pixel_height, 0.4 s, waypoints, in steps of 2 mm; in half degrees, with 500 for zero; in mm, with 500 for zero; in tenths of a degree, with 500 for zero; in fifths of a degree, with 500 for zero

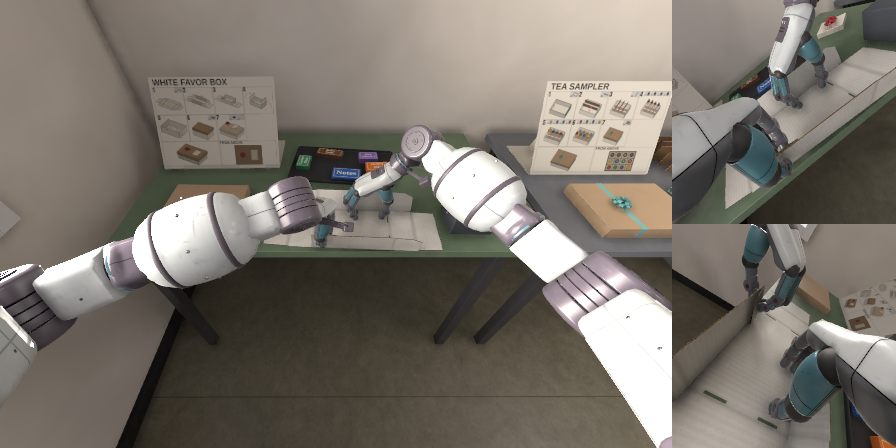R 97 582 588, 0 100 0, -100 0 5, 58, tips 22 19 154, 30 97 154, 6 97 154. L -33 558 471, 0 100 0, -18 0 -98, 4, tips 22 -47 151, 30 -74 153, 6 -70 153. Base. Head 0 47. Camera 1384, 0 73 68, 100 0 0

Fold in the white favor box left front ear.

R367216395500500500498t503503499i500500500m500500500 L325239412500500500496t502485494i499511496m500505498 B500500500
